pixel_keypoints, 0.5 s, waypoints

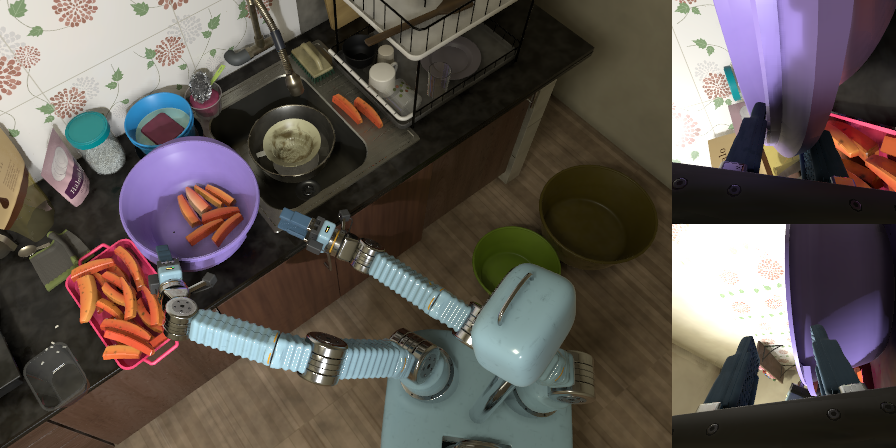R -127 -12 1442, -91 -41 1, -17 40 90, 50. L -421 80 1411, -39 -56 73, -12 82 56, 33. Camera 1370, -6 -48 -88

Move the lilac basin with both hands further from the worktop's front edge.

R493520500451482500448499500 L335594500327552493327542506
